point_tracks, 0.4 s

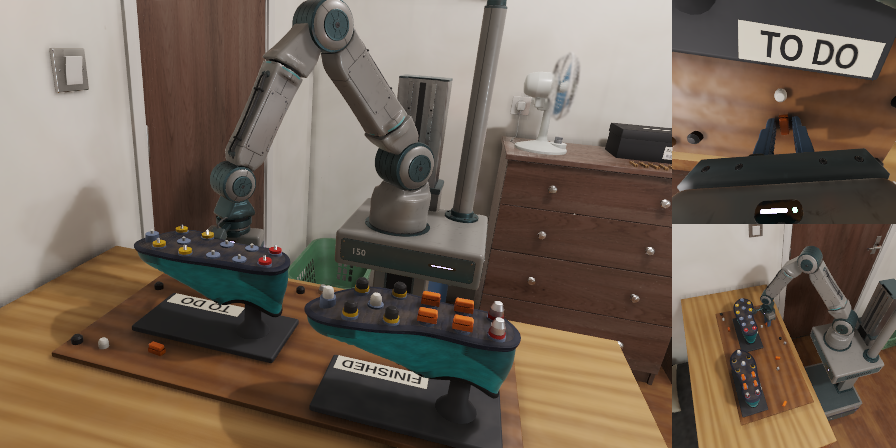R -211 125 1009, -5 93 36, -100 -7 3, 23. Base. Camera 1334, 6 -93 -36
0: (233.3, 229.9, 0.965)
1: (244.7, 283.4, 1.008)
2: (224.4, 281.9, 1.009)
base: (0.000, 0.000, 0.000)

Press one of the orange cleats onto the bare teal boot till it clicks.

0: (233.7, 230.0, 0.964)
1: (239.3, 283.2, 1.008)
2: (229.9, 282.4, 1.008)
